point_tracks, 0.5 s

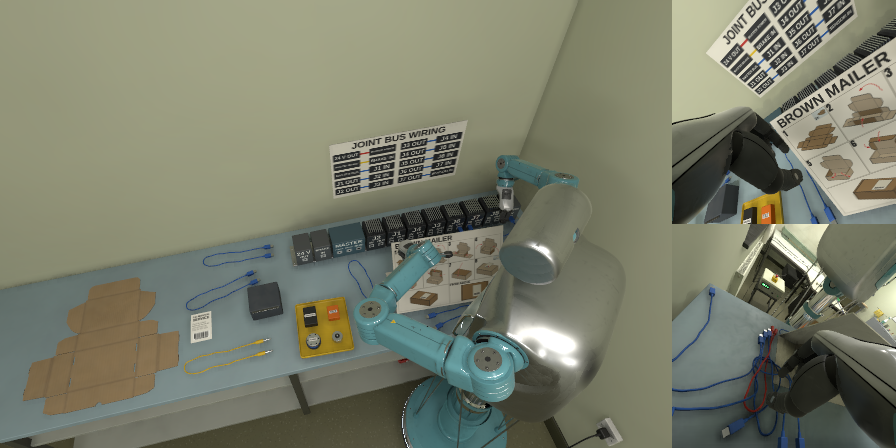R 675 -27 1696, 10 63 77, -20 77 -61, 14, tips 14 26 124, 15 67 125, 6 43 74. L 248 134 1447, 6 63 78, 40 70 -59, 17, tips 15 -25 124, 15 -69 125, 7 -43 74. Base. Camera 1492, -5 -63 -78
0: (508.4, 196.0, 1.604)
1: (501.7, 213.1, 1.706)
2: (502.1, 219.5, 1.686)
3: (0.014, 0.026, 0.124)
4: (0.015, 0.067, 0.125)
5: (0.006, 0.043, 0.074)
10: (409.7, 241.1, 1.354)
11: (409.5, 265.8, 1.436)
12: (404.2, 257.8, 1.458)
13: (0.015, -0.025, 0.124)
14: (0.015, -0.069, 0.125)
15: (0.007, -0.043, 0.074)
base: (0.000, 0.000, 0.000)

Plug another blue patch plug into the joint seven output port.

0: (509.1, 200.7, 1.624)
1: (501.6, 216.8, 1.728)
2: (497.0, 221.5, 1.714)
3: (0.014, 0.026, 0.123)
5: (0.006, 0.044, 0.073)
10: (409.7, 241.1, 1.354)
11: (409.5, 265.8, 1.437)
12: (404.3, 257.8, 1.458)
13: (0.015, -0.024, 0.124)
15: (0.006, -0.044, 0.074)
